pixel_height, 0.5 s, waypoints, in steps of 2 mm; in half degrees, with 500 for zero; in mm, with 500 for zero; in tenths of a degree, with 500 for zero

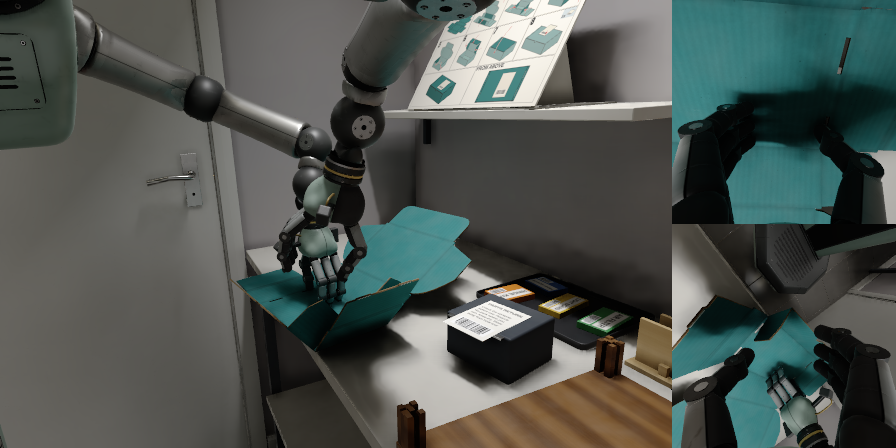R -44 243 666, -31 94 13, -94 -33 9, 69, tips 0 -44 145, 23 42 147, 0 43 147, -23 43 147. L -59 385 890, 0 100 1, -53 0 85, 68, tips 0 44 145, 23 -42 147, 0 -42 147, -23 -42 147. Base. Camera 1186, -1 26 97, 100 6 0

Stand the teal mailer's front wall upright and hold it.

R298270464495461501501t500500500i500500500r500500500 L318294395503500503506t500500500i500495501m500494501r500493500
